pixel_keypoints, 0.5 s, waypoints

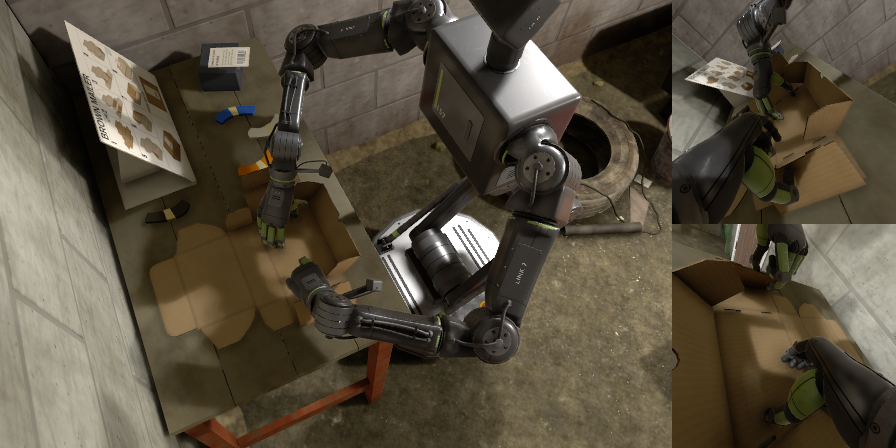R -119 16 1347, 8 51 85, -35 82 -46, 73, tips 13 -1 124, 21 88 125, 3 85 124, -12 90 122, -28 92 108. L -50 143 1229, -5 35 94, 47 83 -29, 30, tips 15 -15 107, 16 -77 108, 6 -44 74, -10 -40 66, -21 -39 60. Base. Camera 1995, -2 -49 -87

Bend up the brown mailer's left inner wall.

R444473512459492508447531514t502510501i500500500m502503502r500500500l500500500 L478571501481605502473580500t500500500i500500500m500500501r500500499l499500499 B500501500
